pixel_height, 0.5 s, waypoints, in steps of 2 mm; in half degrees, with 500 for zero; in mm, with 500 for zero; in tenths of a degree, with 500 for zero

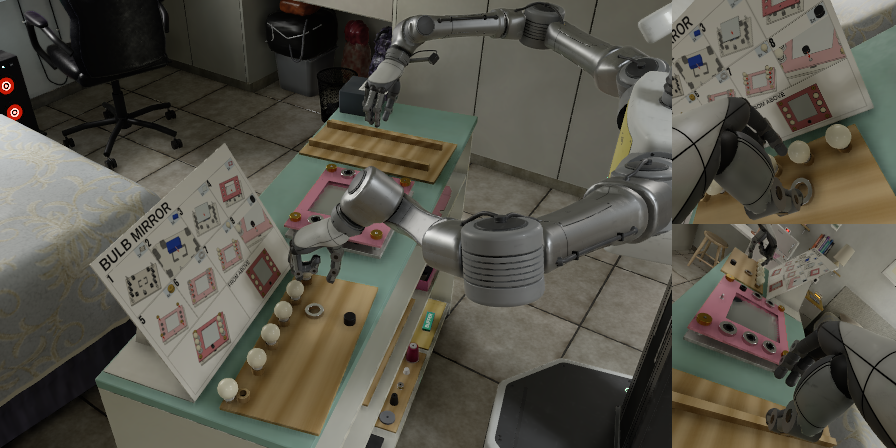R 112 793 1568, -11 98 -13, -61 -17 -77, 36, tips 14 25 134, 26 77 136, 6 76 135, -11 44 71. L -46 830 980, 0 100 0, 100 0 -8, 28, tips 14 -20 134, 17 -81 135, 7 -47 80, -11 -44 71. Base. Camera 1740, 0 59 81, 100 1 0

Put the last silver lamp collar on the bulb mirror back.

R379117474500500500501t500499500m500501501r500500500 L312295436500482500501t500501500i500500500m500500499r500500499 B500500500
